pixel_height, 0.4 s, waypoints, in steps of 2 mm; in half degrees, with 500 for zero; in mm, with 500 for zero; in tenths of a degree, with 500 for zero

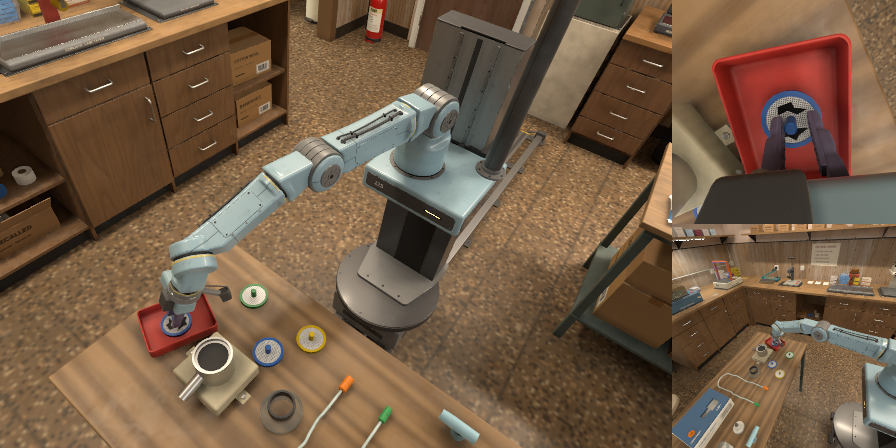R -278 877 507, -29 94 -19, -54 0 84, 24. Base. Camera 1706, 7 72 69, 100 -9 0

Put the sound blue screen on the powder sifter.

R175318420500499500502 B500500500
